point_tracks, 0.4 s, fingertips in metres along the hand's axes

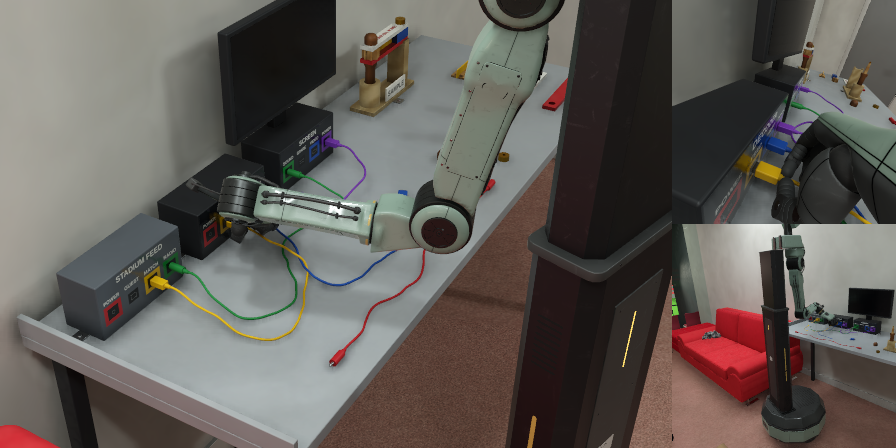R -178 16 1842, -28 60 75, 51 -56 65, 0, tips 21 47 127, 25 66 129, 8 52 82, -13 49 74. Base. Camera 1073, 0 -83 -56
0: (257.6, 192.9, 1.753)
1: (241.1, 234.1, 1.836)
2: (247.0, 228.3, 1.849)
3 thumb: (0.021, 0.047, 0.127)
4 index: (0.025, 0.066, 0.129)
5 middle: (0.008, 0.052, 0.082)
6 ring: (-0.013, 0.049, 0.074)
base: (0.000, 0.000, 0.000)

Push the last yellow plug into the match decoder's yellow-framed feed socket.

0: (250.7, 190.4, 1.758)
1: (234.2, 231.6, 1.841)
2: (240.2, 225.7, 1.854)
3 thumb: (0.025, 0.066, 0.116)
4 index: (0.029, 0.047, 0.119)
5 middle: (0.008, 0.052, 0.077)
6 ring: (-0.013, 0.050, 0.070)
